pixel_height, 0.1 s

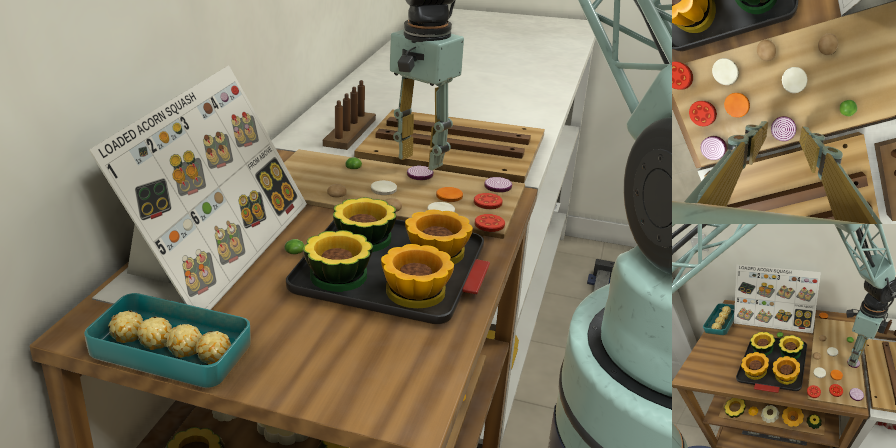R 171 648 1504, 0 100 0, -71 0 70, 65. Base. Camera 713, 0 48 88, 100 0 0

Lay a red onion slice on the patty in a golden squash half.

R420157051 B500500500
